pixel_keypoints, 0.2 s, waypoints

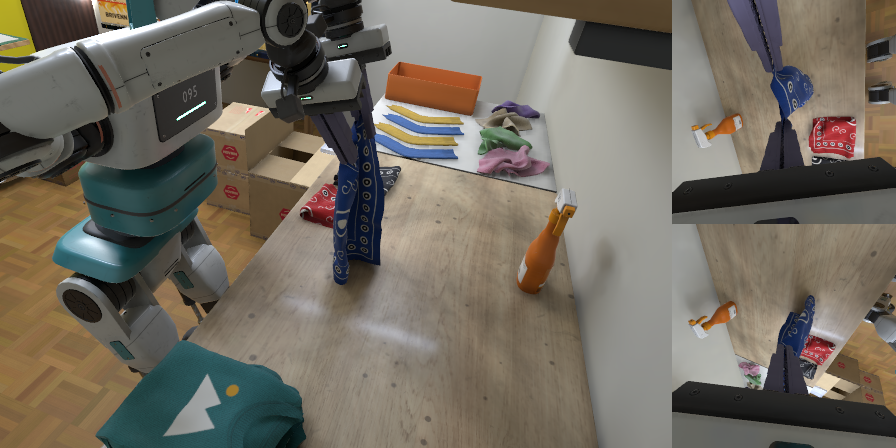R 18 -112 692, 34 47 81, -92 -1 39, 3. L 55 -167 779, 24 85 47, -91 3 41, 2. Base. Camera 1466, 9 -81 -58

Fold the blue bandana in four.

R469333526499407528489408524 L503275523511374522519373526 B500500500
